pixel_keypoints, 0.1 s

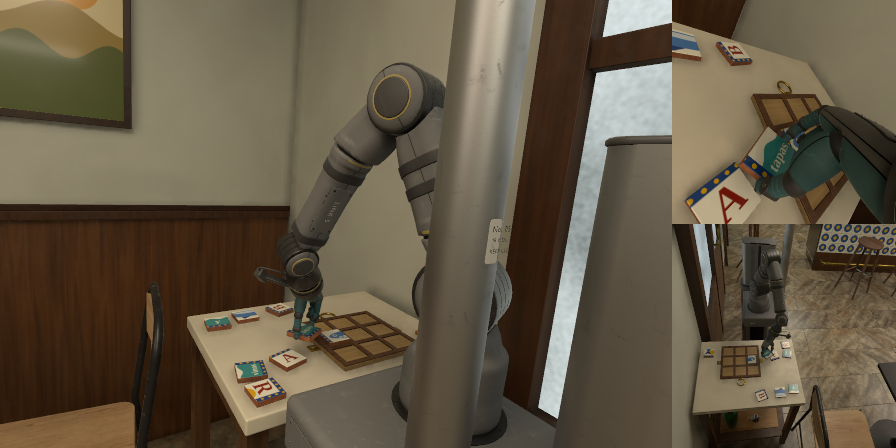R -65 221 802, -17 97 19, 43 -10 90, 34, tips 13 7 104, 13 70 105, 5 38 53. Base. Camera 405, 8 -99 -15

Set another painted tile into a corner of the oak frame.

R494576497479659510491651489t501511499i501490500m500500500 B500500500
